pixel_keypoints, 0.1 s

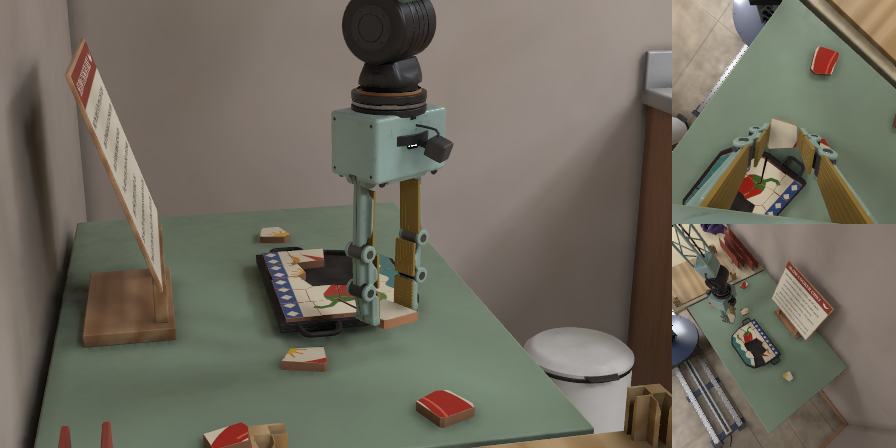R 64 91 1242, 1 95 30, -74 21 -64, 54. Base. Camera 539, -1 -95 -30

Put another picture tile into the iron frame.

R540447547555567546523589545
